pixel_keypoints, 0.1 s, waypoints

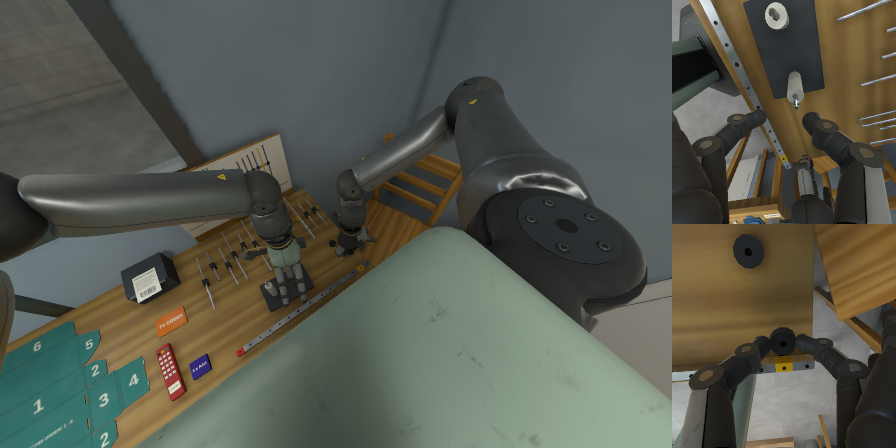R 52 90 780, 4 51 86, 81 -52 27, 21, tips 0 -21 145, 23 90 138, 0 18 147, -23 90 139. L -124 122 639, 3 58 81, -20 -79 57, 34, tips 0 27 145, 23 -103 129, 0 -25 147, -23 -102 129. Base. Camera 761, 0 -54 -84

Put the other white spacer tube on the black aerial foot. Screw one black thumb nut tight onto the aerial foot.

R514512501511540503516534498t500504499i500500500m500493498r500498501 L452543468458558476464589469t500500500i500501500m500500500r500500500 B500500500
